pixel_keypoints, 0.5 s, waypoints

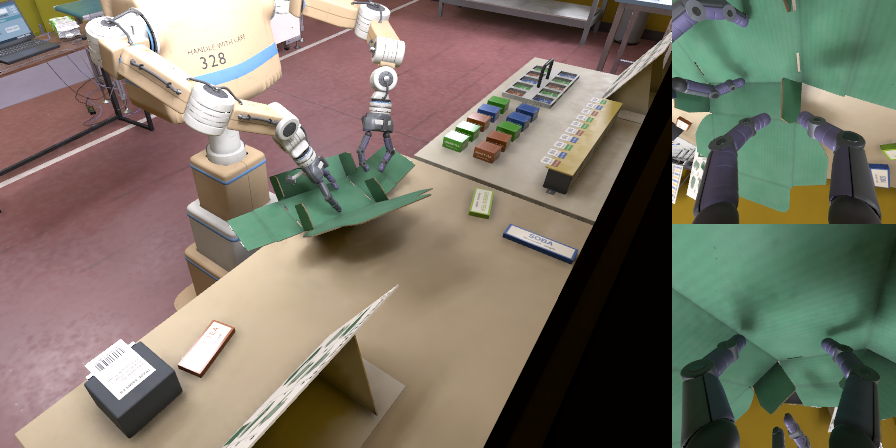R 1 -81 1356, 53 63 56, -6 -63 77, 90, tips 0 -53 146, 0 53 147. L 107 -161 1310, -9 97 24, 88 -4 48, 32, tips 0 24 146, 0 -24 147. Base. Camera 831, -1 -77 -64

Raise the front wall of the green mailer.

R476415500501476497498440502t500500500i500500500 L541350500545414501528414498t500500500i500500500 B500500500
